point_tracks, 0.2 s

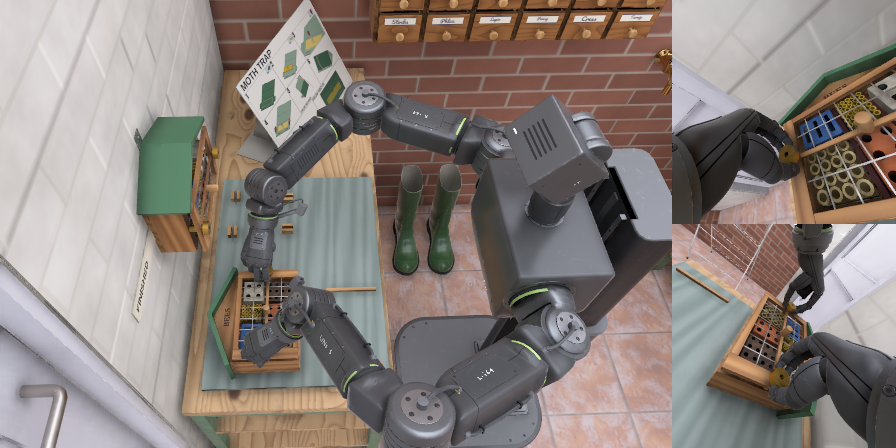R -154 104 1181, -1 58 81, -20 80 -57, 20, tips 12 23 104, 20 56 105, 5 55 105, -8 34 54, -18 33 49. L -147 258 1075, -3 57 82, 96 -22 19, 20, tips 12 -22 105, 19 -55 105, 5 -55 105, -9 -34 54, -18 -33 49. Base. Camera 1953, 1 -56 -83
0: (260.3, 239.8, 1.083)
1: (268.5, 262.0, 1.192)
2: (263.5, 277.3, 1.169)
3: (0.012, 0.023, 0.104)
4: (0.020, 0.056, 0.105)
5: (0.005, 0.055, 0.105)
6: (-0.008, 0.034, 0.054)
7: (-0.018, 0.033, 0.049)
10: (257.5, 325.6, 0.976)
11: (272.2, 347.3, 1.078)
12: (252.9, 352.4, 1.071)
13: (0.012, -0.022, 0.105)
14: (0.019, -0.055, 0.105)
15: (0.005, -0.055, 0.105)
16: (-0.009, -0.034, 0.054)
17: (-0.018, -0.033, 0.049)
base: (0.000, 0.000, 0.000)

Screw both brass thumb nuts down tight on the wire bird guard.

0: (261.7, 239.9, 1.082)
1: (270.2, 266.1, 1.186)
2: (262.4, 273.2, 1.174)
3: (0.013, 0.032, 0.101)
4: (0.019, 0.051, 0.104)
5: (0.005, 0.049, 0.103)
6: (-0.008, 0.034, 0.052)
7: (-0.017, 0.033, 0.047)
10: (257.3, 326.4, 0.975)
11: (268.2, 351.0, 1.073)
12: (256.8, 348.4, 1.075)
13: (0.014, -0.036, 0.101)
14: (0.019, -0.049, 0.103)
15: (0.005, -0.050, 0.103)
16: (-0.009, -0.034, 0.052)
17: (-0.017, -0.033, 0.048)
